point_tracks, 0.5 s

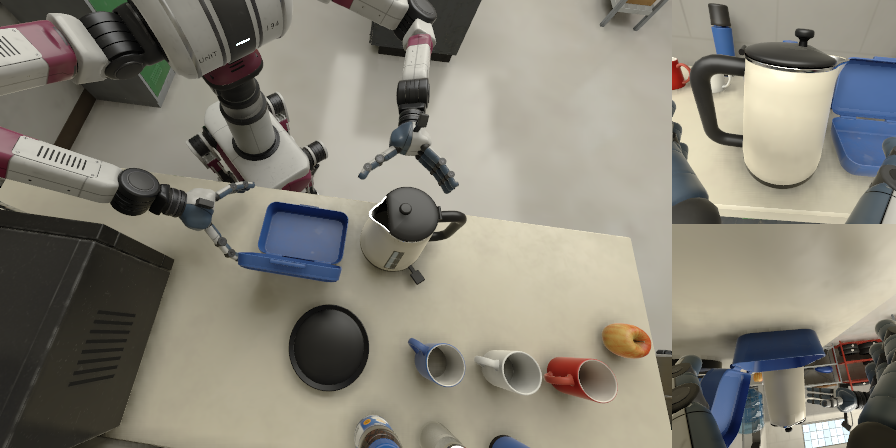R -229 -7 747, 70 23 68, 4 -96 29, 126, tips 0 -90 135, 23 89 137, 0 89 137, -23 89 137. L 160 -87 687, -12 97 -21, -99 -12 1, 126, tips 0 101 126, 23 -99 131, 0 -100 130, -23 -100 130. Camera 1633, 3 -35 -94
0: (192.9, 207.0, 0.666)
1: (238.3, 249.2, 0.726)
2: (245.8, 192.7, 0.769)
3: (0.000, -0.090, 0.135)
4: (0.023, 0.089, 0.137)
5: (0.000, 0.089, 0.137)
6: (-0.023, 0.089, 0.137)
10: (409.1, 136.4, 0.711)
11: (373.5, 180.9, 0.687)
12: (437.7, 188.4, 0.686)
13: (0.000, 0.101, 0.126)
14: (0.023, -0.099, 0.131)
15: (0.000, -0.100, 0.130)
16: (-0.023, -0.100, 0.130)

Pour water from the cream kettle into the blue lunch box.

0: (193.0, 207.2, 0.666)
1: (238.4, 249.4, 0.726)
2: (245.9, 192.9, 0.769)
3: (0.000, -0.091, 0.135)
5: (0.000, 0.089, 0.138)
6: (-0.023, 0.090, 0.137)
10: (407.7, 159.0, 0.699)
11: (370.9, 204.9, 0.677)
12: (436.2, 213.0, 0.674)
13: (0.000, 0.091, 0.134)
14: (0.023, -0.091, 0.136)
15: (0.000, -0.092, 0.135)
16: (-0.023, -0.093, 0.134)
